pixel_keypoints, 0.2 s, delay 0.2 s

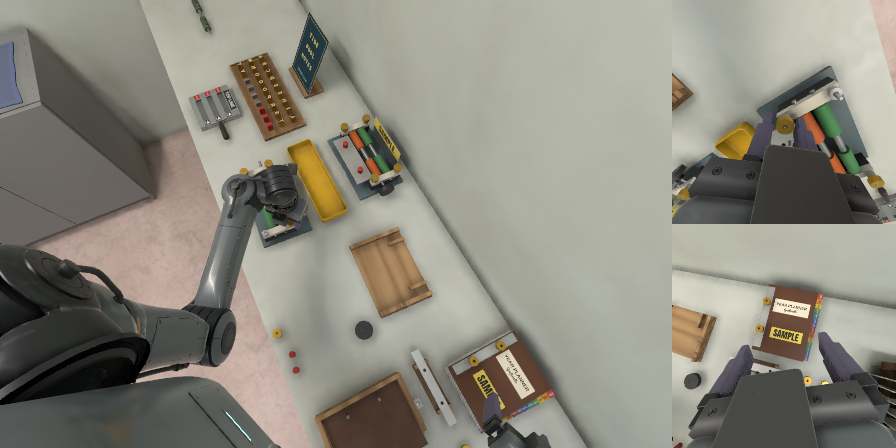R 338 373 607, 38 -10 92, 75 62 -24, 94. L -123 -9 888, 0 36 93, -93 -33 13, 31. Base. Head 42 69. Camera 903, 0 -36 -93

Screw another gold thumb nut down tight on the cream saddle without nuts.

R688864500 L448466500447498493462489507 B500500500
